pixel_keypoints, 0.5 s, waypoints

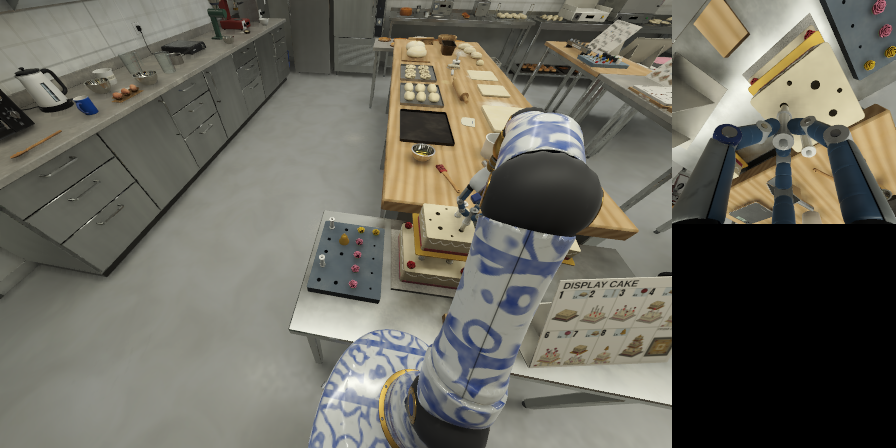R 385 -30 654, 1 66 75, -24 -73 64, 11, tips 0 -14 145, 11 7 145, -12 6 145. Base. Camera 800, 0 -65 -76

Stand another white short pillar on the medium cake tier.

R648446540631497540628489529t500516491i481488487m521490486 B500500500
